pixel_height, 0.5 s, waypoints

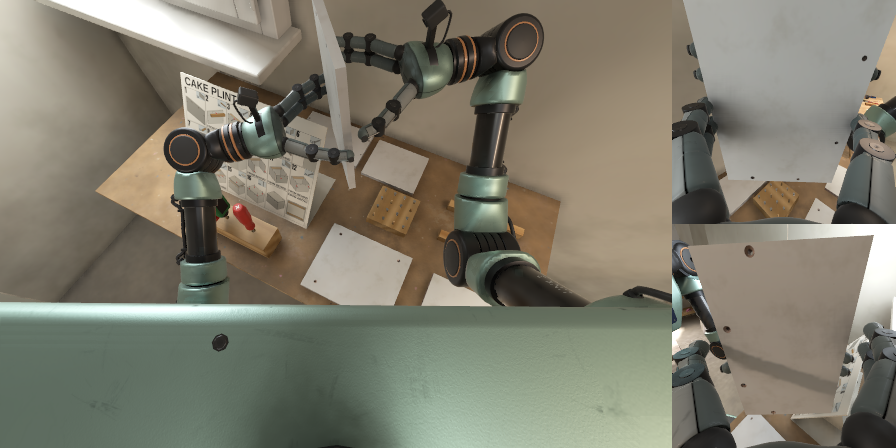R 15 282 349, -97 10 -21, -21 0 98, 126, tips 0 -90 136, 12 88 137, -12 88 138. L -1 332 345, 97 -13 21, 21 -1 -98, 126, tips 0 82 142, 12 -80 143, -12 -80 143. Base. Camera 744, 0 91 42, 100 0 0

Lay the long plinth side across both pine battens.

R336089461500500500500t500500500i500500500m500501500 L334115413t500457509i500535509m500535509 B500500500
